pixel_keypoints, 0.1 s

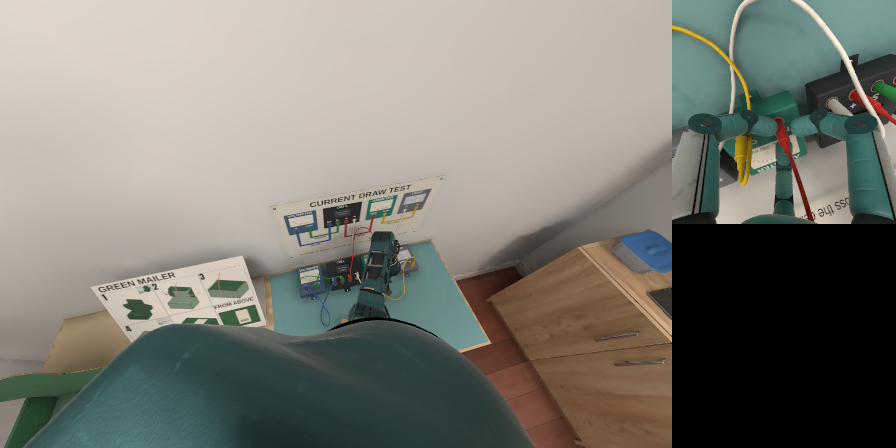R 147 196 892, -25 43 87, -82 -58 5, 18, tips 0 -17 137, 15 9 137, -15 8 137. Base. Head 31 54. Camera 887, 0 -58 -81

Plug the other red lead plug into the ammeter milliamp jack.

R549559498540577498531566499t500498500i502501500m498501500 B500500500 E500500
